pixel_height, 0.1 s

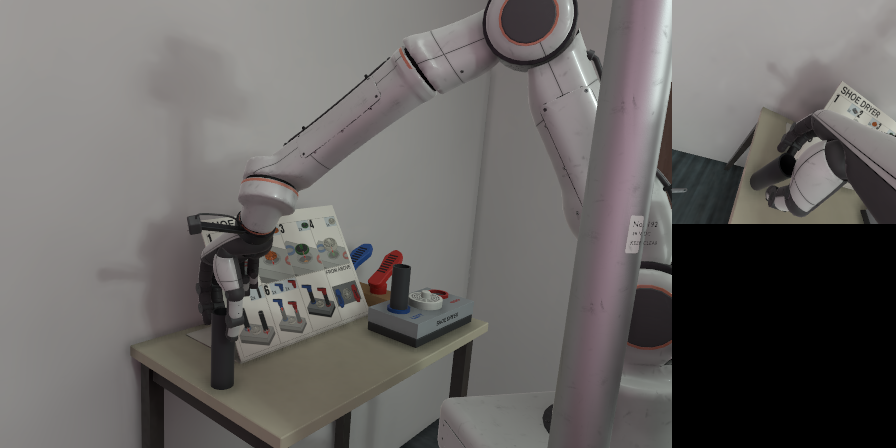R -181 359 894, 1 100 0, -54 1 84, 63, tips 21 24 177, 34 108 178, 9 109 178, -14 57 93, -30 55 84. Camera 481, 1 19 98, 100 -6 0

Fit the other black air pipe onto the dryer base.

R222320122500500500489t500506500i500495500m500494500r500500500l500499499
